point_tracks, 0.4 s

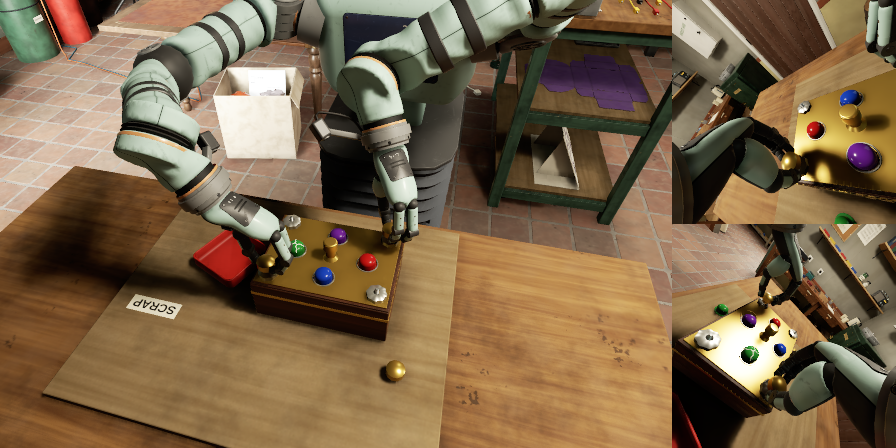R -94 49 582, 1 71 70, 94 24 -26, 17, tips 14 25 104, 20 55 105, 5 55 105. L 78 6 621, 1 71 71, -43 -64 64, 18, tips 11 -24 104, 20 -54 105, 5 -54 104. Base. Camera 558, -2 -71 -70
0: (250.1, 190.6, 0.498)
1: (251.2, 256.1, 0.587)
2: (276.5, 263.5, 0.577)
3: (0.014, 0.025, 0.104)
4: (0.020, 0.055, 0.105)
5: (0.005, 0.055, 0.105)
10: (398.2, 158.2, 0.537)
11: (383.6, 218.8, 0.633)
12: (397.3, 235.9, 0.609)
13: (0.011, -0.024, 0.104)
14: (0.020, -0.054, 0.105)
15: (0.005, -0.054, 0.104)
base: (0.000, 0.000, 0.000)

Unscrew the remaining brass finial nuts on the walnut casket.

0: (251.2, 191.9, 0.497)
1: (255.9, 262.0, 0.581)
2: (273.0, 260.3, 0.582)
3: (0.011, 0.038, 0.100)
4: (0.019, 0.049, 0.103)
5: (0.005, 0.046, 0.102)
10: (395.6, 157.9, 0.536)
11: (382.3, 224.2, 0.625)
12: (396.0, 230.8, 0.615)
13: (0.015, -0.039, 0.100)
14: (0.019, -0.047, 0.103)
15: (0.005, -0.049, 0.102)
